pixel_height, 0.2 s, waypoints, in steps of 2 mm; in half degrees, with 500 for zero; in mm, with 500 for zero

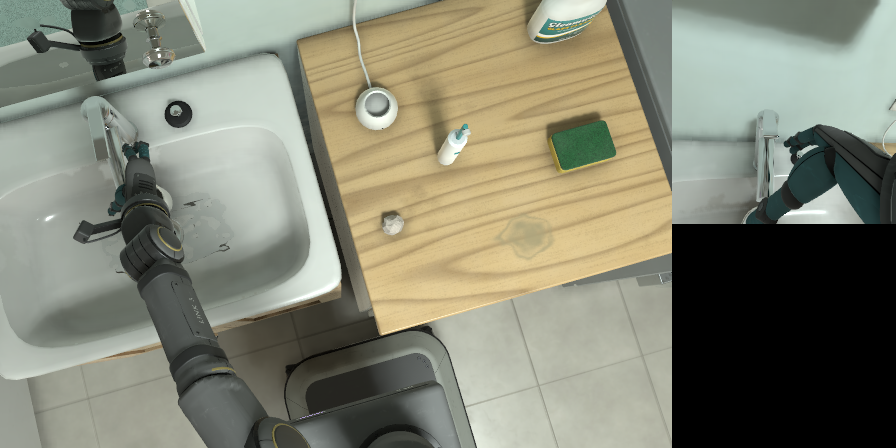R -332 1060 214, -55 82 13, 22 0 97, 81, tips 13 -10 103, 18 89 104, 3 89 105. Camera 2039, -1 99 14, 100 1 0

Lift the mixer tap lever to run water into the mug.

R119178491500500499500t500500500i500500500m500500500
